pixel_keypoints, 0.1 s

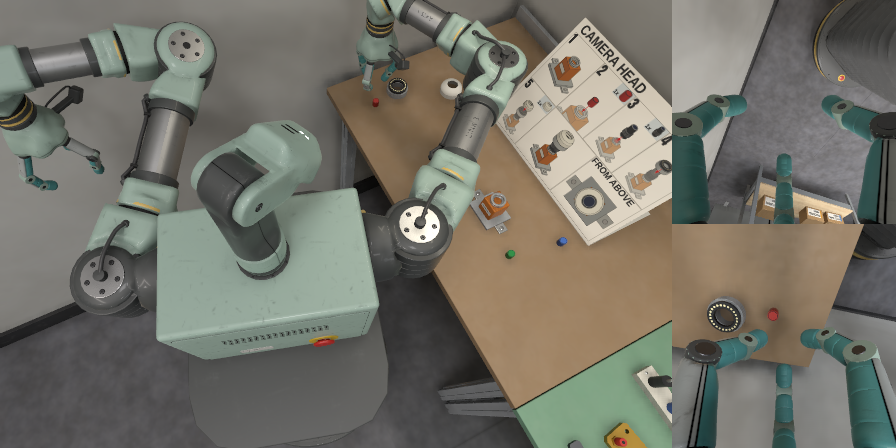R 94 -366 1074, 0 40 92, -99 11 -5, 38, tips 0 -27 147, 23 14 147, -23 14 147. L -496 -110 808, -1 39 92, 99 12 -4, 81, tips 0 49 146, 42 -24 146, -42 -24 146. Base. Camera 1781, 0 -39 -92

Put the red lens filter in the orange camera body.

R543239535552292530526292533t500500500i500500500m500500500 L196354500265416500210407500t500500500i500500500m500500500 B500500500
